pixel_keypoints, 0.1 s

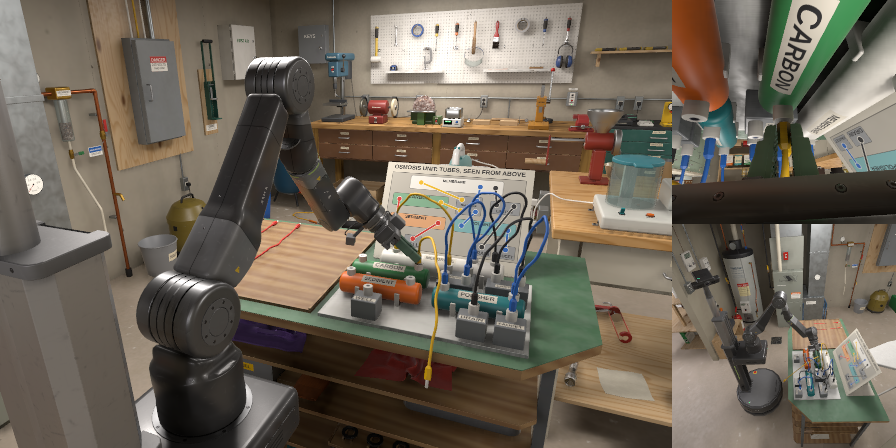R 199 79 1156, 73 67 13, 12 -32 94, 13. Base. Camera 1445, -2 -94 -33

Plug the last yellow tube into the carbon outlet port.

R544502501578552507577548497 B500500500
